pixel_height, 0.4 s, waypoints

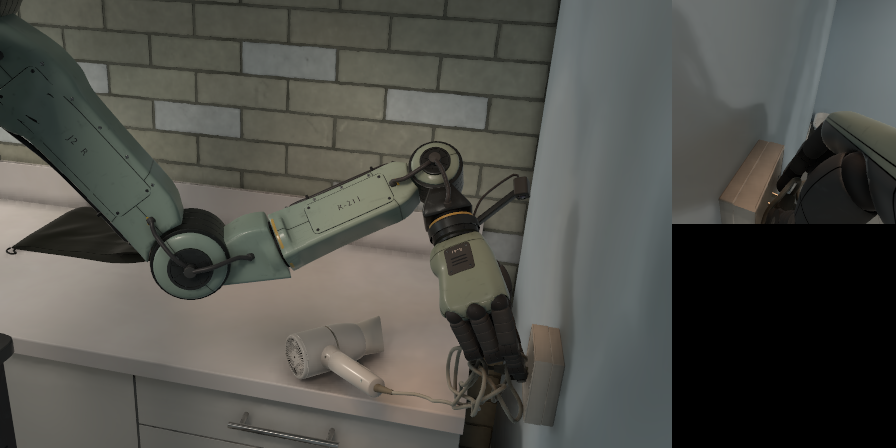R 240 449 707, 46 87 -17, -24 -7 -97, 7, tips 18 39 147, 21 78 150, 8 53 83, -13 48 74. Camera 671, 2 37 93, 100 -4 0

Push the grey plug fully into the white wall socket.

R497360217499500470505t502495501i499501500r500501499
